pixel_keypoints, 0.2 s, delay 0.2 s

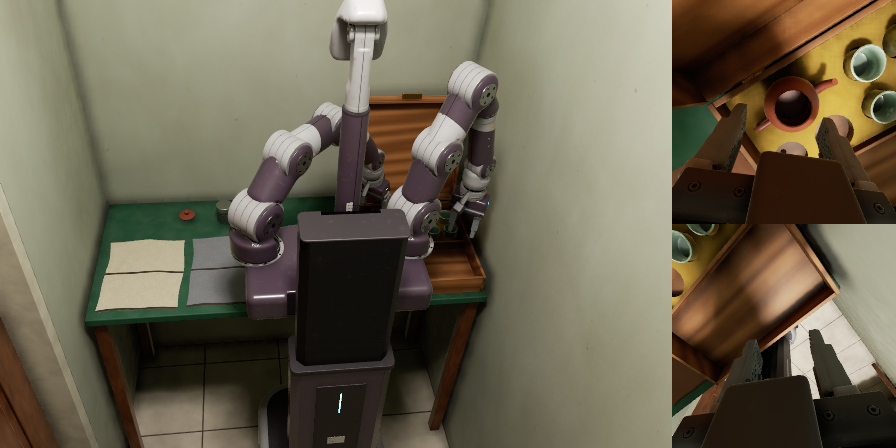R 352 13 1743, -7 75 65, 92 30 -25, 51. L 120 -59 1966, 9 58 81, 83 40 -38, 75. Base. Camera 1350, 6 -75 -66

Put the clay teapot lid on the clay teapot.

R633455500612500500637511500 L507429486521472491495460484 B500500500
